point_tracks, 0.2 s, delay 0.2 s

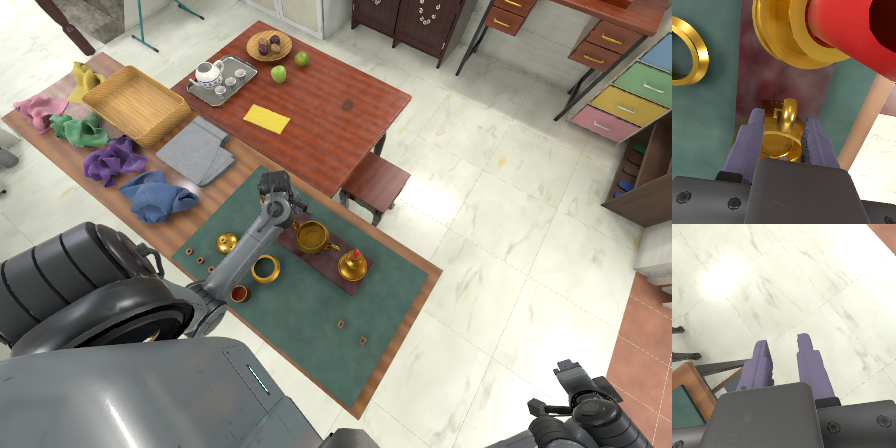R 531 336 579, 50 6 86, 46 83 -32, 26. L -154 -26 862, 1 36 93, 58 -76 29, 37. Base. Camera 978, 0 -37 -93
0: (589.4, 400.9, 0.475)
1: (563.2, 361.9, 0.586)
2: (578.7, 382.8, 0.571)
10: (281.9, 199.1, 0.751)
11: (294.4, 208.8, 0.871)
12: (283.7, 221.6, 0.854)
base: (0.000, 0.000, 0.000)

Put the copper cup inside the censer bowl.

0: (589.3, 400.8, 0.475)
1: (563.1, 361.9, 0.586)
2: (578.5, 382.8, 0.571)
10: (282.3, 199.3, 0.729)
11: (299.3, 206.1, 0.853)
12: (279.6, 225.8, 0.829)
